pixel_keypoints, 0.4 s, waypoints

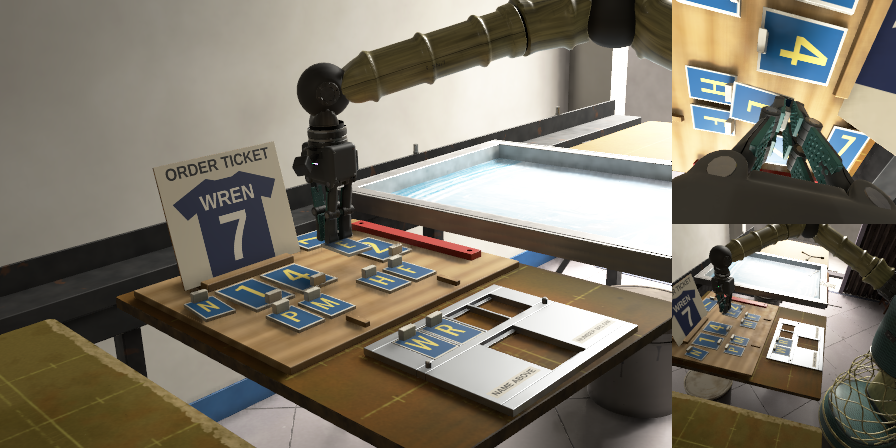R -3 8 1299, 7 95 30, -61 -20 76, 9. Base. Camera 471, -5 -95 -30

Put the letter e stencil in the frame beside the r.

R554421402568536407559533403 B500500500
